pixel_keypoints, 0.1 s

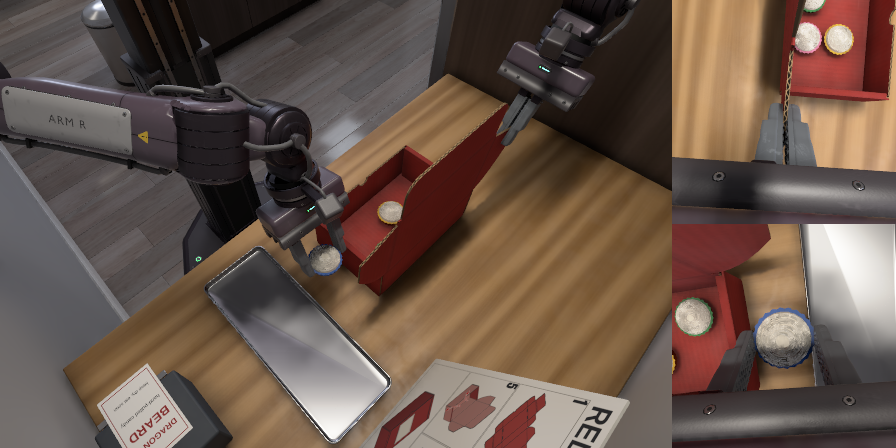R -19 46 604, 24 71 66, -76 56 -33, 49. L 260 -136 634, -32 73 60, -70 -61 38, 2. Base. Camera 1448, -4 -55 -84

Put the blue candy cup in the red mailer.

R483409533521487529490523531 L717253501663362500673371502 B500500500
